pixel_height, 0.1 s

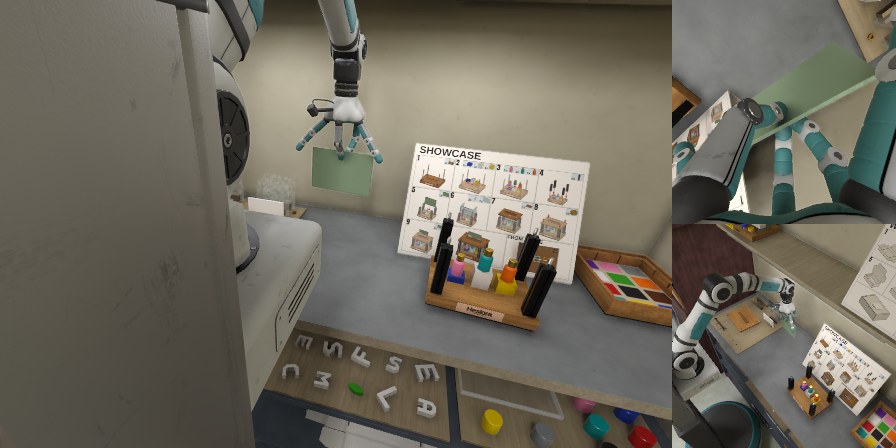R 30 224 842, 1 100 0, 32 0 95, 1, tips 0 -8 146, 112 -36 130, 6 7 147, -6 7 146, -108 -35 134. Base. Camera 486, 3 46 89, 100 -6 0

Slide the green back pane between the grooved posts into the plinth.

R344153264500500500514t500524482i500500500m485480482r513482484l499500499 B500500500
